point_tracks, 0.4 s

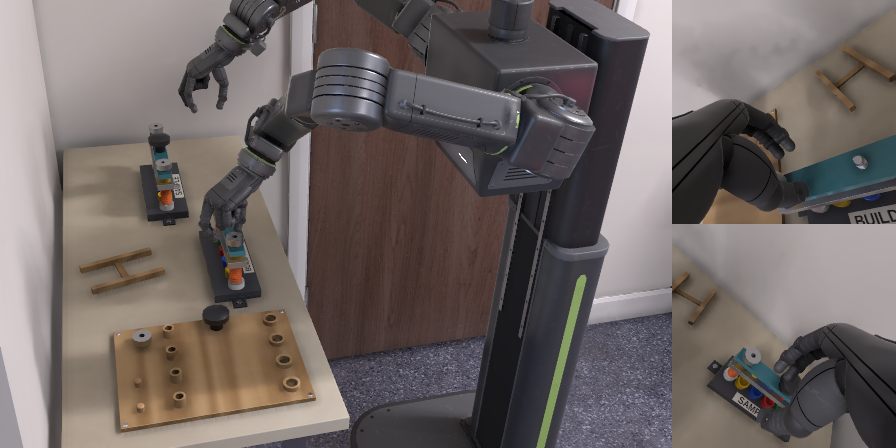R -246 -226 1549, -4 85 53, -96 11 -25, 35, tips 13 15 104, 20 63 105, 5 63 105, -8 34 55, -18 33 50. L -186 9 1376, -4 85 53, 83 -26 49, 30, tips 12 -18 105, 20 -60 105, 5 -62 105, -8 -33 55, -18 -33 50. Base. Camera 856, 4 -85 -53
0: (202.4, 42.6, 1.485)
1: (219.9, 102.7, 1.555)
2: (190.7, 104.8, 1.542)
3: (0.013, 0.015, 0.104)
4: (0.020, 0.063, 0.105)
5: (0.005, 0.063, 0.105)
6: (-0.008, 0.034, 0.055)
7: (-0.018, 0.033, 0.050)
10: (222.3, 165.5, 1.313)
11: (237.8, 224.7, 1.388)
12: (211.0, 232.6, 1.364)
13: (0.012, -0.018, 0.105)
14: (0.020, -0.060, 0.105)
15: (0.005, -0.062, 0.105)
16: (-0.008, -0.033, 0.055)
17: (-0.018, -0.033, 0.050)
base: (0.000, 0.000, 0.000)

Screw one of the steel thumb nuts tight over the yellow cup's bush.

0: (202.3, 42.8, 1.484)
1: (219.8, 102.9, 1.554)
2: (190.7, 105.0, 1.540)
7: (-0.018, 0.033, 0.049)
10: (233.8, 181.4, 1.272)
11: (248.9, 241.4, 1.347)
12: (221.4, 249.7, 1.323)
14: (0.020, -0.061, 0.105)
15: (0.005, -0.061, 0.105)
